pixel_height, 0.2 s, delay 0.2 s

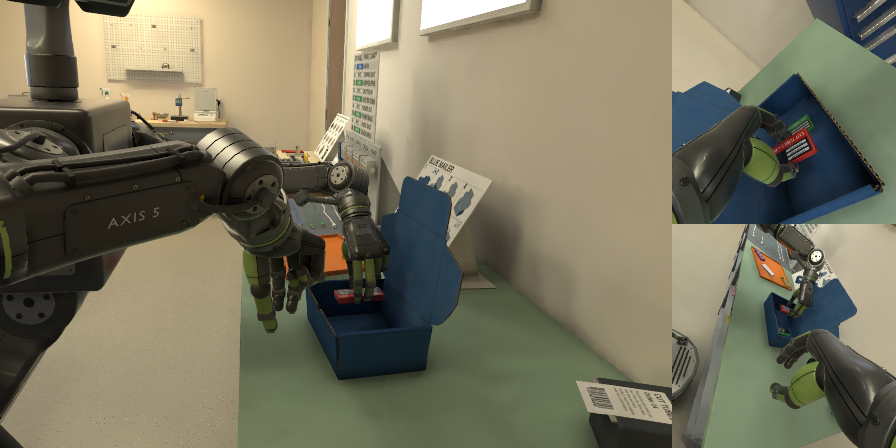R -58 265 579, 7 99 9, 25 -11 96, 30, tips 15 24 124, 23 69 125, 6 70 126, -10 40 66, -21 39 60. L 57 383 939, 6 100 -1, -26 3 96, 35, tips 14 -20 124, 24 -70 126, 7 -70 125, -10 -43 56, -22 -42 51. Base. Camera 473, 1 26 97, 100 -4 0

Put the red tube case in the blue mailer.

R277309208500500500500t500500500i501500500m500500500r500500500l501500500 L356322024500500499485t502482496i499510498m500509498r500500500l500500500 B500500500
